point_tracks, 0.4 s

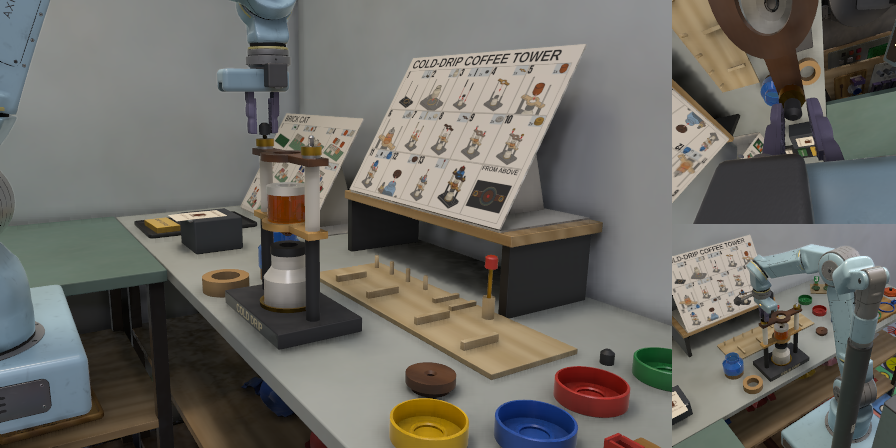R -105 -157 958, 0 98 21, -90 9 -42, 23. Camera 1146, 0 -98 -21
0: (266.9, 46.3, 0.932)
1: (281.6, 124.2, 0.967)
2: (255.9, 124.8, 0.949)

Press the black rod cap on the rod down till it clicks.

0: (267.3, 38.9, 0.930)
1: (282.0, 117.3, 0.965)
2: (256.2, 117.8, 0.947)
